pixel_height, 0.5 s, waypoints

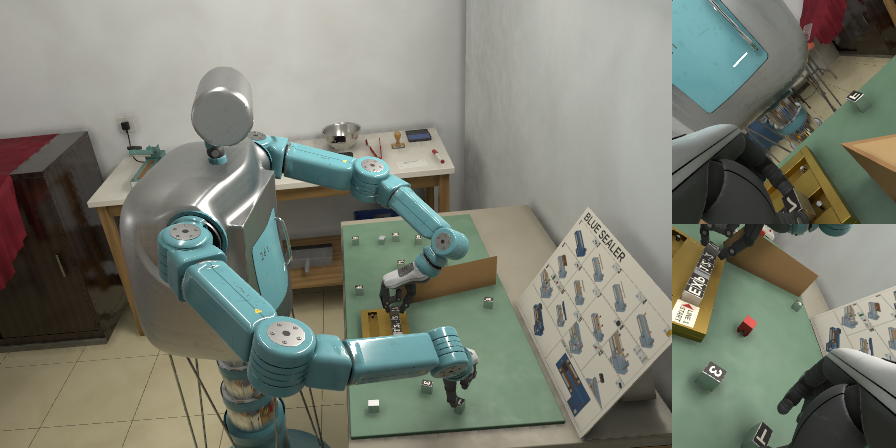R 162 853 815, 1 100 0, 55 0 83, 23, tips 15 21 124, 15 73 125, 6 44 74. L 60 857 1105, -15 99 -1, 99 15 3, 8, tips 15 -31 124, 16 -62 125, 7 -45 63. Base. Camera 912, -5 48 87, 100 10 0

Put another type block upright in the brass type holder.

R459391060500499500499t500500500i500500500m500500500 L395310048500500489492t502484495i502516495m500500500 B500500500
